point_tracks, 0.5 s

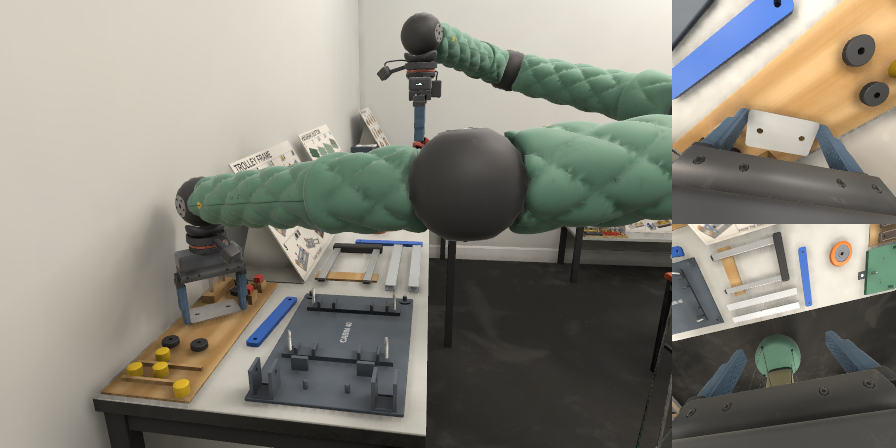R 191 -208 1057, 3 96 29, 19 -29 94, 110. L -227 160 871, 4 96 28, -87 17 -46, 95. Base. Camera 1218, -3 -96 -29
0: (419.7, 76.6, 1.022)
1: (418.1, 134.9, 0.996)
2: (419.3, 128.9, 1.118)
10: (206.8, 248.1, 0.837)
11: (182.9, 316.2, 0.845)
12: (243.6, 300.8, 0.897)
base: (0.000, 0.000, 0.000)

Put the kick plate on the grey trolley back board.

0: (420.1, 76.3, 1.022)
1: (418.5, 134.6, 0.995)
2: (419.7, 128.7, 1.117)
10: (227.6, 222.9, 0.766)
11: (204.4, 296.9, 0.776)
12: (263.2, 282.2, 0.825)
base: (0.000, 0.000, 0.001)
